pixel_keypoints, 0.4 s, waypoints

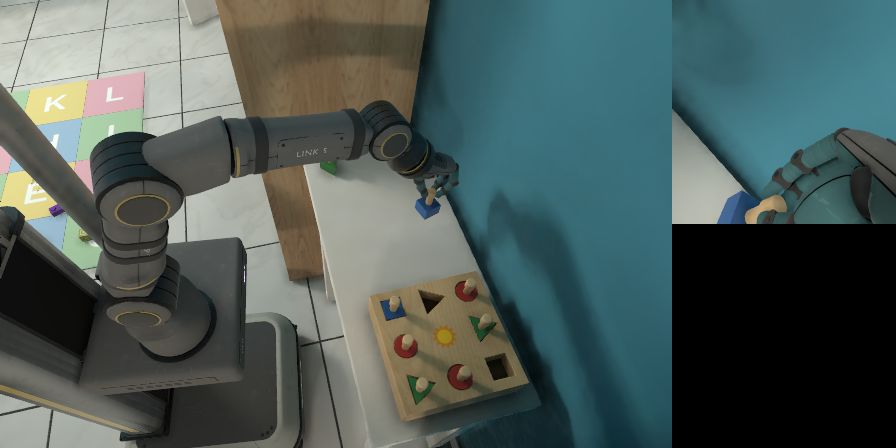R 168 -58 749, 3 55 84, 96 -24 12, 9, tips 13 29 104, 20 50 105, 5 51 105. Base. Camera 725, -3 -55 -84

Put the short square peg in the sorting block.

R643442355618515376630512374t500507498i500496499m501496498 B500500500
